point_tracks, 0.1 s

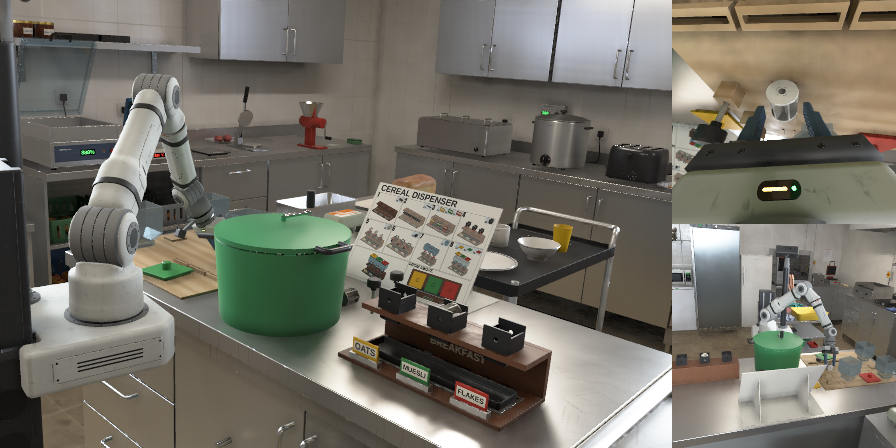R -317 87 2003, 43 78 45, -70 -2 71, 54. Base. Camera 641, 5 -97 -25
0: (206.2, 220.3, 1.949)
1: (234.7, 253.2, 1.977)
2: (219.7, 251.8, 2.029)
base: (0.000, 0.000, 0.000)

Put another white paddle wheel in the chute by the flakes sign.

0: (206.2, 220.4, 1.949)
1: (230.6, 252.9, 1.991)
2: (223.7, 252.2, 2.015)
